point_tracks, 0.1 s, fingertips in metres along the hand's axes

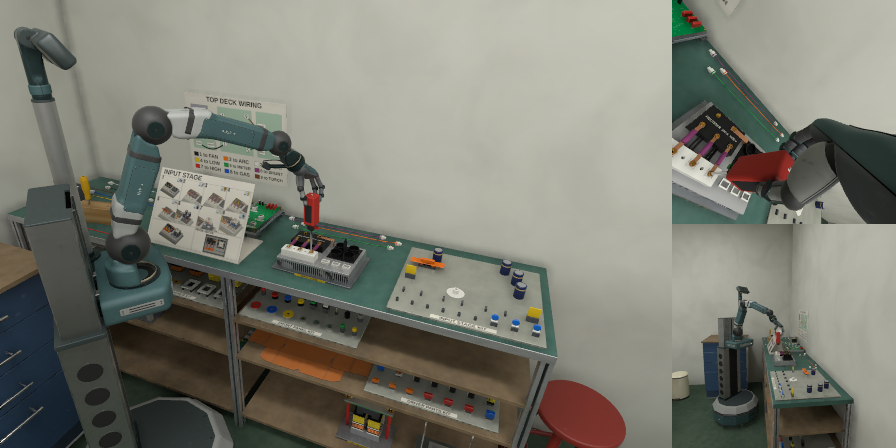R -78 -81 1439, 20 95 23, 58 -30 76, 37, tips 24 18 124, 24 69 126, 6 71 124. Base. Camera 867, 4 -89 -45
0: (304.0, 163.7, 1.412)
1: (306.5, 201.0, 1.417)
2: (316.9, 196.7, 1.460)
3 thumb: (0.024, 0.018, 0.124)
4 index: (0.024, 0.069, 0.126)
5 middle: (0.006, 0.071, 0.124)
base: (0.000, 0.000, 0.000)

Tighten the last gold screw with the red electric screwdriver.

0: (304.3, 165.5, 1.414)
1: (308.1, 202.2, 1.425)
2: (315.7, 199.0, 1.457)
3 thumb: (0.024, 0.058, 0.110)
4 index: (0.021, 0.047, 0.118)
5 middle: (0.006, 0.055, 0.118)
